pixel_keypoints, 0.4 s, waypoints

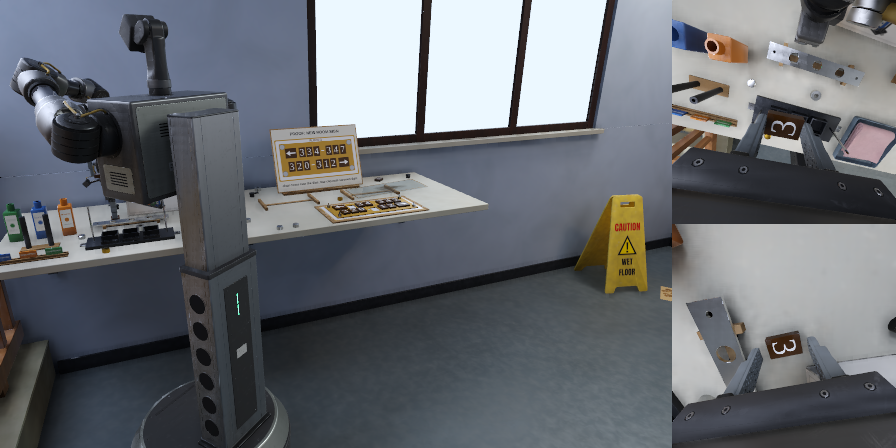R -913 -45 1953, 0 94 34, -42 -31 85, 63. L -856 -189 1726, 1 94 34, 91 -15 39, 47. Base. Camera 646, -1 -94 -34

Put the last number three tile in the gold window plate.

R275444502281490502279482502 L260372500274420499258423501 B500500500
